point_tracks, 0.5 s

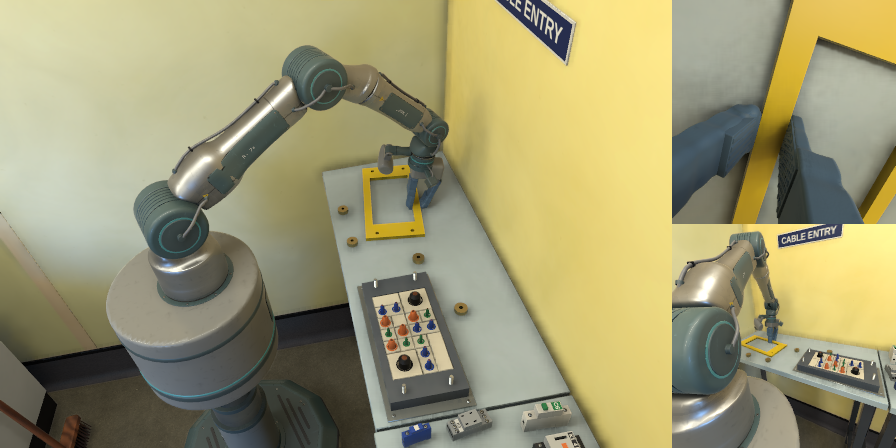R 215 -59 1468, -7 74 67, -100 -5 -4, 20. Base. Camera 973, -11 -74 -67
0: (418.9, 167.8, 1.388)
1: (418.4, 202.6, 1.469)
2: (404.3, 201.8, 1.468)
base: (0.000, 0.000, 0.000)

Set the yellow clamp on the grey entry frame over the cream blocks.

0: (418.9, 164.7, 1.381)
1: (414.6, 199.7, 1.462)
2: (407.6, 199.3, 1.461)
